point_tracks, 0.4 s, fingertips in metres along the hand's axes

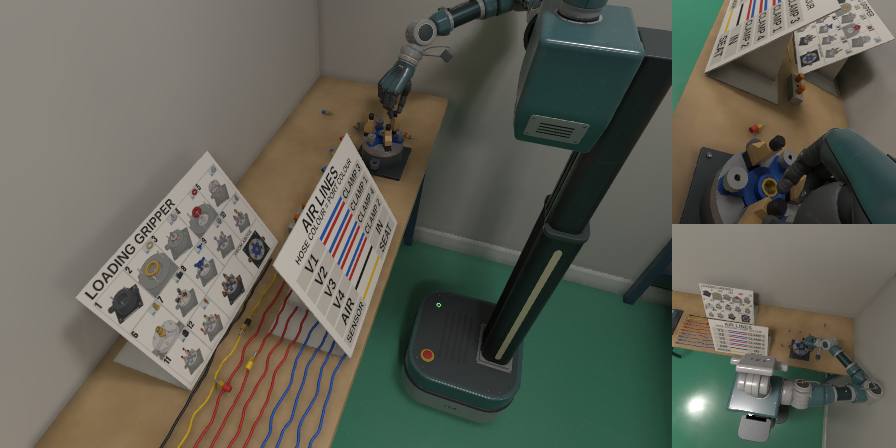R 175 -330 1293, 0 69 73, -66 54 -52, 12, tips 16 28 124, 15 66 125, 7 44 72, -10 39 65, -22 40 58. Base. Camera 884, 0 -68 -73
0: (398.9, 72.8, 1.206)
1: (397.6, 108.8, 1.301)
2: (391.2, 113.2, 1.285)
3 thumb: (0.016, 0.028, 0.124)
4 index: (0.015, 0.066, 0.125)
5 middle: (0.007, 0.044, 0.072)
6 ring: (-0.010, 0.039, 0.065)
7 little: (-0.022, 0.040, 0.058)
base: (0.000, 0.000, 0.000)

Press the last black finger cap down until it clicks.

0: (399.8, 67.6, 1.195)
1: (398.4, 104.3, 1.290)
2: (392.0, 108.6, 1.274)
4 index: (0.015, 0.065, 0.125)
5 middle: (0.007, 0.044, 0.074)
6 ring: (-0.010, 0.040, 0.066)
7 little: (-0.021, 0.039, 0.060)
